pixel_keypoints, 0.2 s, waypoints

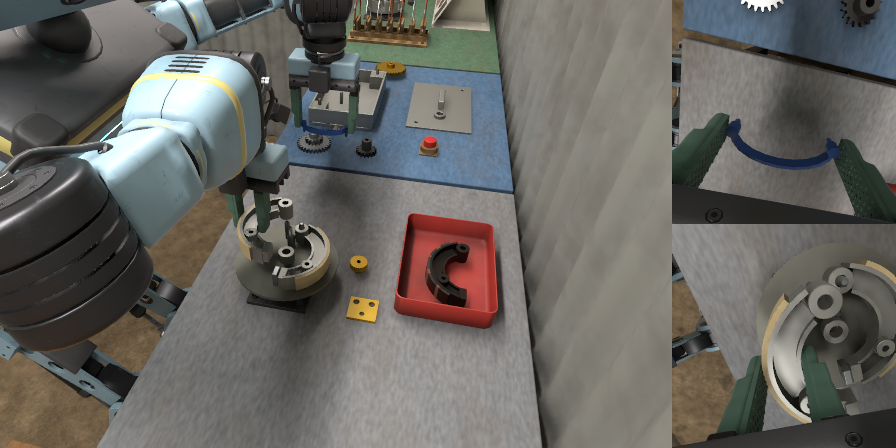R -122 -6 681, 0 76 65, 96 19 -22, 27. L -20 -181 842, -1 75 66, 98 15 -15, 86. Base. Camera 548, 1 -75 -66

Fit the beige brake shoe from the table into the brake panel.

R405385502402489501427497503 L488248500515352500460342499
